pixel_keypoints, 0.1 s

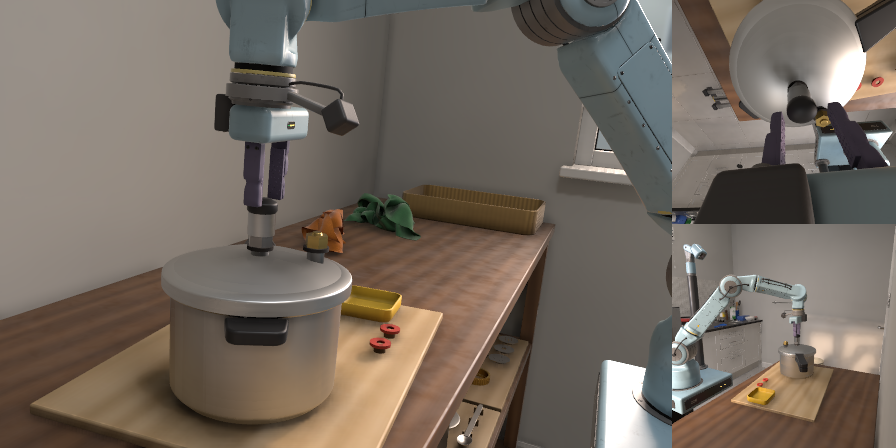R -81 -31 605, -9 97 21, 33 -17 93, 44. Camera 335, 8 -97 -21

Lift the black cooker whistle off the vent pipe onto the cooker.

R426289504
